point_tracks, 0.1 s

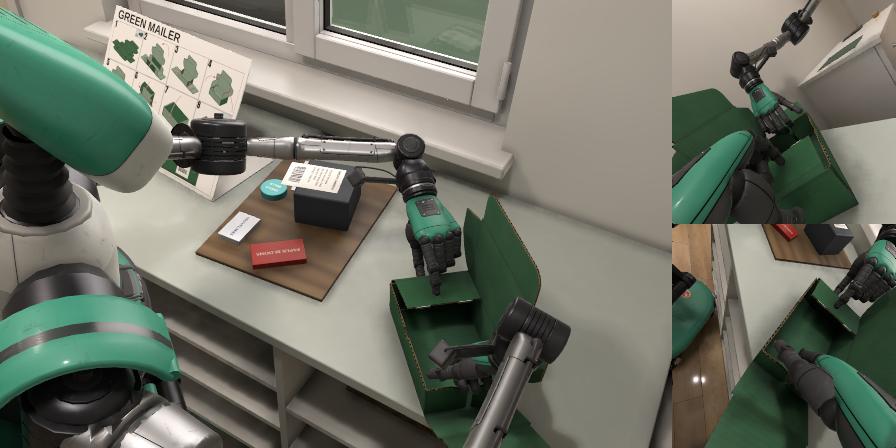R 199 261 877, 7 92 39, -19 -38 91, 0, tips 65 96 80, 23 80 105, 4 84 111, -13 78 106, -32 69 91. L 153 92 1053, 9 96 27, -21 -24 95, 36, tips 14 -13 124, 14 -84 126, 6 -43 74, -10 -40 66, -22 -40 59. Base. Camera 1618, 1 -75 -66
0: (480.2, 337.3, 0.830)
1: (481.0, 414.8, 0.868)
2: (475.3, 405.5, 0.886)
3: (0.065, 0.096, 0.080)
4: (0.023, 0.080, 0.105)
5: (0.004, 0.084, 0.111)
6: (-0.013, 0.078, 0.106)
7: (-0.032, 0.069, 0.091)
10: (422.4, 209.0, 1.021)
11: (420.7, 272.9, 1.080)
12: (432.3, 283.8, 1.027)
13: (0.014, -0.013, 0.124)
14: (0.014, -0.084, 0.126)
15: (0.006, -0.043, 0.074)
16: (-0.010, -0.040, 0.066)
17: (-0.022, -0.040, 0.059)
base: (0.000, 0.000, 0.000)

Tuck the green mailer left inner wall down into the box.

0: (480.4, 341.7, 0.836)
1: (480.8, 419.9, 0.871)
2: (475.1, 410.9, 0.890)
4: (0.024, 0.082, 0.105)
5: (0.004, 0.085, 0.112)
6: (-0.015, 0.081, 0.108)
10: (423.6, 210.3, 1.022)
11: (419.8, 271.1, 1.088)
12: (431.3, 284.0, 1.038)
13: (0.015, -0.013, 0.124)
14: (0.015, -0.081, 0.125)
17: (-0.021, -0.040, 0.059)
